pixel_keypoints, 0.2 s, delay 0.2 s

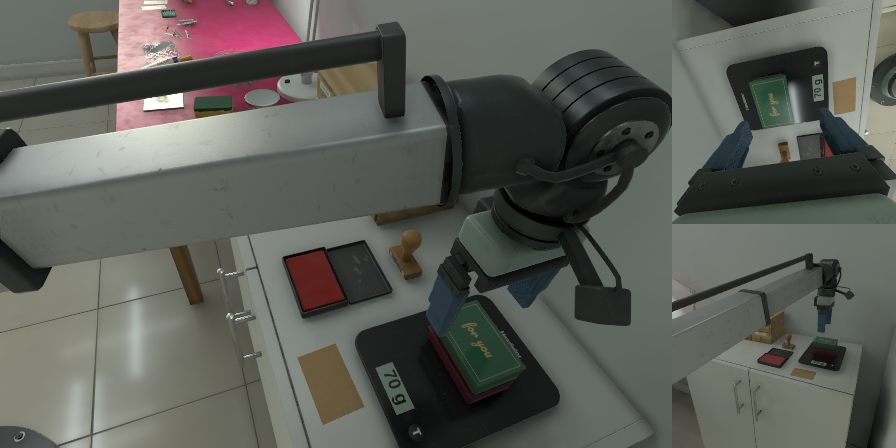R 153 84 409, -6 70 71, -94 21 -28, 94. Camera 495, 6 -70 -71

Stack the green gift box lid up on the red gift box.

R657449394662569420562614413
